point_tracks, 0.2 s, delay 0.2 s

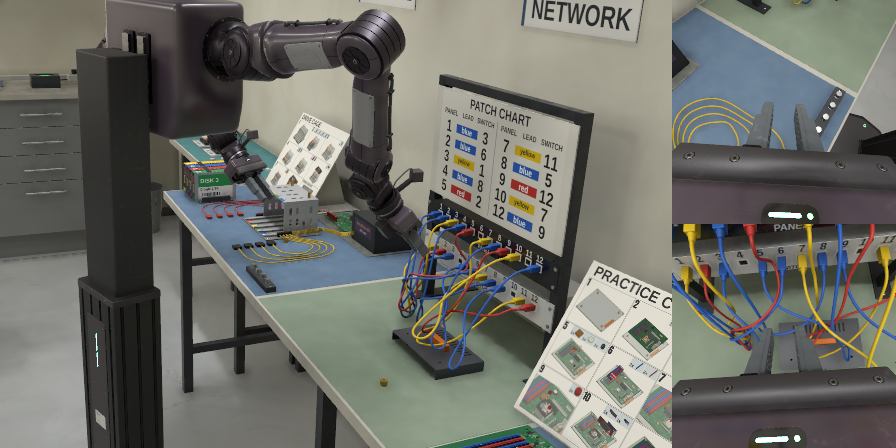R 180 51 1722, 54 67 50, 41 30 -86, 23. L -190 -77 2155, 60 78 -21, -58 24 -78, 23. Base. Camera 805, 4 -95 -31
0: (389.9, 208.5, 1.662)
1: (413.3, 243.2, 1.740)
2: (423.3, 249.7, 1.704)
10: (239.3, 160.9, 2.180)
11: (259.5, 196.3, 2.138)
12: (269.8, 193.0, 2.171)
base: (0.000, 0.000, 0.000)

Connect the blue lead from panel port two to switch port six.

0: (373.7, 200.9, 1.653)
1: (396.9, 237.1, 1.731)
2: (406.6, 243.5, 1.694)
10: (239.2, 161.0, 2.180)
11: (259.4, 196.3, 2.138)
12: (269.7, 193.0, 2.171)
base: (0.000, 0.000, -0.001)
